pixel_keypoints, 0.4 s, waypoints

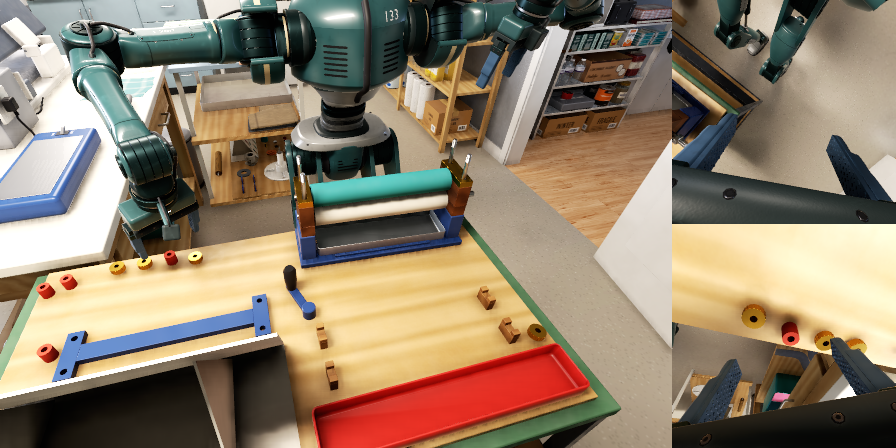R -320 27 688, -20 58 79, -70 47 -53, 94. L 345 -320 775, -16 60 78, 75 -44 49, 94. Base. Camera 548, -1 -75 -66

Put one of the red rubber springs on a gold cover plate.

R317469509356507507299549509 L690190500 B500500500
